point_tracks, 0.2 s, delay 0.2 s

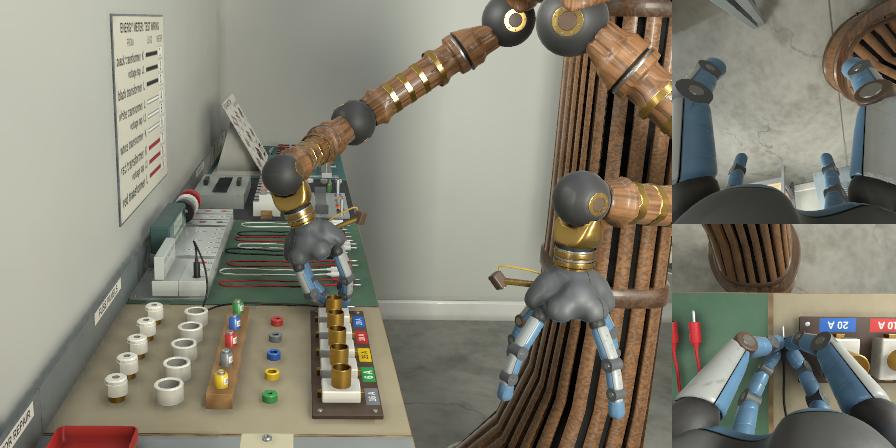R 4 155 1597, 38 89 25, -62 45 -64, 9, tips 0 -12 178, 13 1 177, 2 17 177, -18 -2 178. L 349 236 1212, -3 97 26, -47 -24 85, 195, tips 0 110 179, 110 0 179, 0 -110 179, -110 0 179. Base. Camera 576, 3 -97 -25
0: (314.2, 247.2, 1.567)
1: (341.5, 295.4, 1.606)
2: (332.7, 302.7, 1.588)
3: (0.000, -0.012, 0.178)
4: (0.013, 0.001, 0.177)
5: (0.002, 0.017, 0.177)
6: (-0.018, -0.002, 0.178)
10: (568.3, 302.4, 1.181)
11: (513.7, 349.1, 1.303)
12: (614.0, 405.6, 1.120)
13: (0.000, 0.110, 0.179)
14: (0.110, 0.000, 0.179)
15: (0.000, -0.110, 0.179)
16: (-0.110, 0.000, 0.179)
base: (0.000, 0.000, 0.000)

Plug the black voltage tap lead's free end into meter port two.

0: (316.3, 239.7, 1.577)
1: (342.1, 288.7, 1.614)
2: (336.1, 293.7, 1.601)
3: (0.000, -0.009, 0.176)
4: (0.010, 0.000, 0.176)
5: (0.000, 0.014, 0.176)
6: (-0.014, 0.000, 0.176)
10: (568.1, 302.4, 1.181)
11: (513.6, 349.2, 1.303)
12: (613.9, 405.6, 1.120)
